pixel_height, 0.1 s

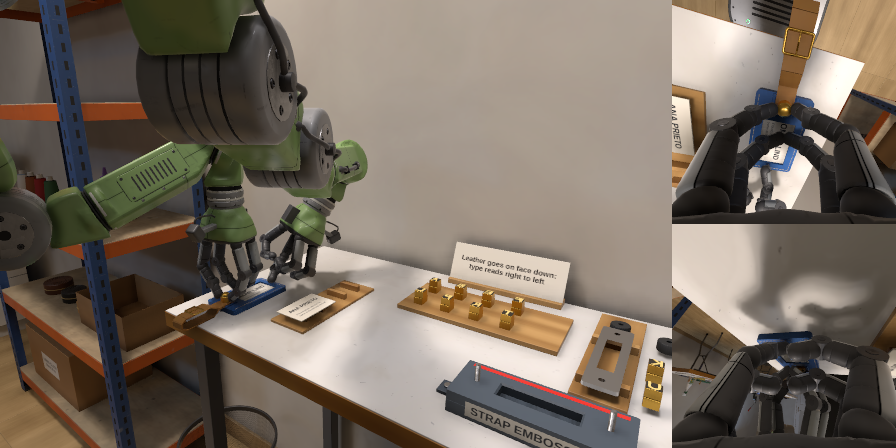R -123 314 771, -54 81 -22, 57 16 -80, 0, tips 0 0 147, 18 11 109, -18 11 108, -18 -11 109. L -185 308 702, -1 100 0, -91 -1 42, 12, tips 19 14 146, 18 -14 146, -18 -5 143, -18 7 143. Base. Camera 336, 0 27 96, 100 1 0

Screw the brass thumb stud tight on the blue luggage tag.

R273281012500500499500t507495504i500500500m500500500r500500501 L234289028500561500488t499491497i500513495m500504499r500496499 B500500500
